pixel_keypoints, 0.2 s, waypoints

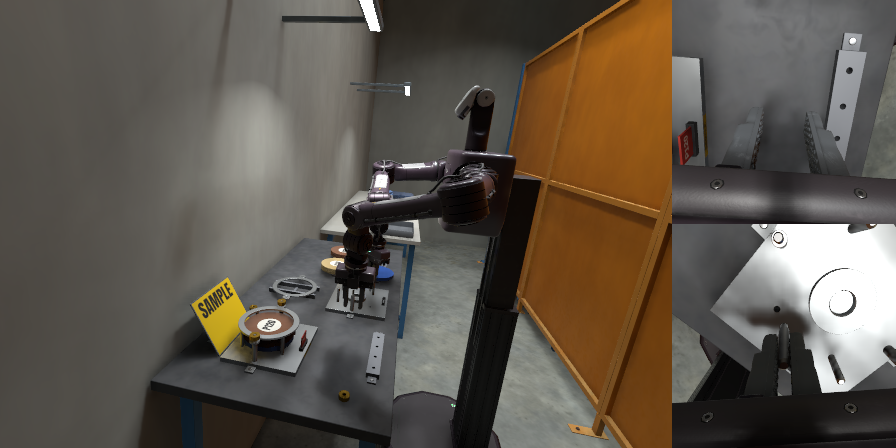R 132 201 1243, -10 97 22, -58 -23 78, 9. L 52 239 1019, -4 93 37, 97 12 -19, 34. Base. Camera 624, 7 -96 -25

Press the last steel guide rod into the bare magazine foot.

R538542494537589501534586494 L520568488525627478507622478 B500500500
